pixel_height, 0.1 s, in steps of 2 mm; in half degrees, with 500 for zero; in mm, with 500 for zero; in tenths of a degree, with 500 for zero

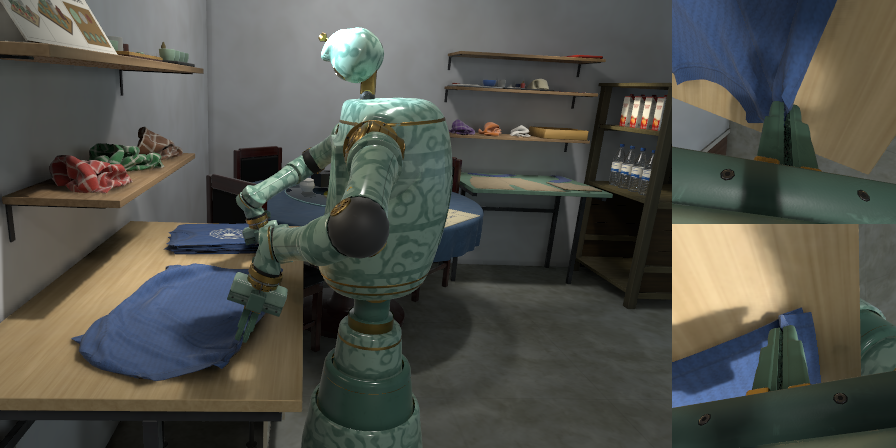R -189 559 1587, 31 95 0, 95 -31 4, 1. L -169 507 966, -32 95 -2, 95 32 5, 3. Base. Camera 1397, 1 26 97, 100 -5 0

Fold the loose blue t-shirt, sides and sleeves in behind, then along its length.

R268260417500500501499 L257346431501500494497 B500500500
